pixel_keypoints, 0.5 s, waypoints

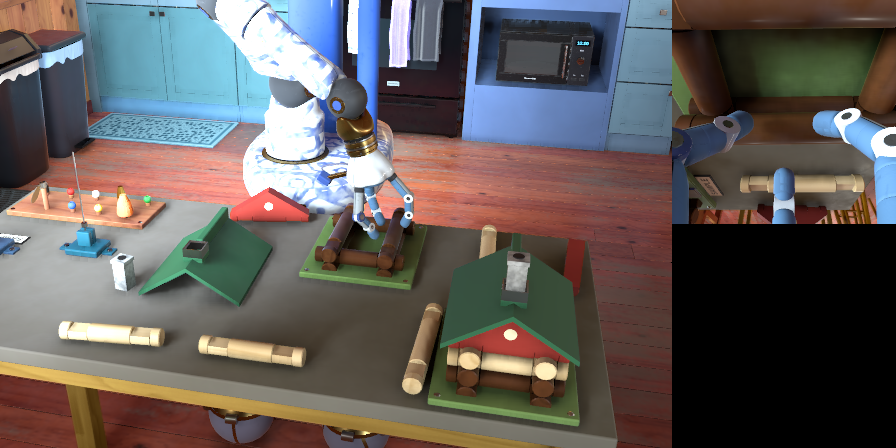R 95 -1 1444, 30 89 34, 67 -45 58, 53, tips 0 -35 147, 30 16 146, -31 18 147. Base. Camera 710, 0 -90 -44

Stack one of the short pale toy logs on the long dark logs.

R501411435499520430536491434t500493500i507504500m494503500 B500500500
